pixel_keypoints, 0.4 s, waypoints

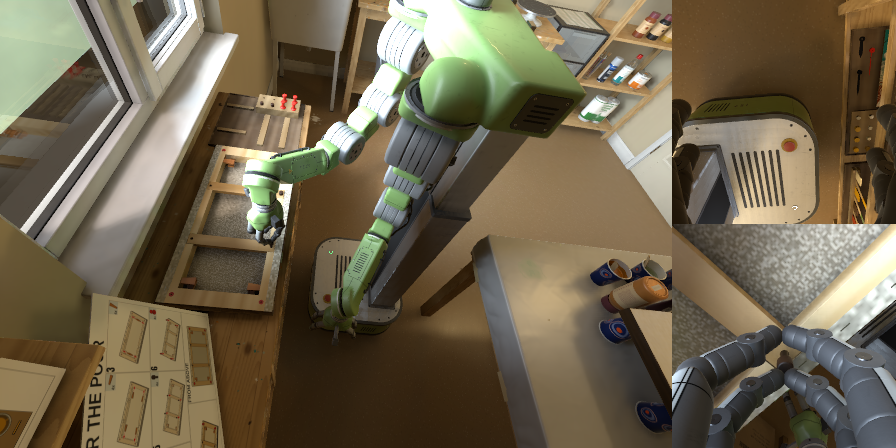R -202 32 891, -15 55 82, 73 -50 47, 0, tips 19 -8 147, 18 6 147, -18 7 147, -18 -7 147. L -9 359 1055, -14 56 82, -98 -21 -2, 126, tips 18 74 147, 18 -74 147, -18 -74 147, -18 74 147. Base. Camera 1636, 14 -56 -82

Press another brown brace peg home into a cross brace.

R429481510427521506435513510t500505499i500492497m500492497r500508497 L501636500476645500517658500 B500500500
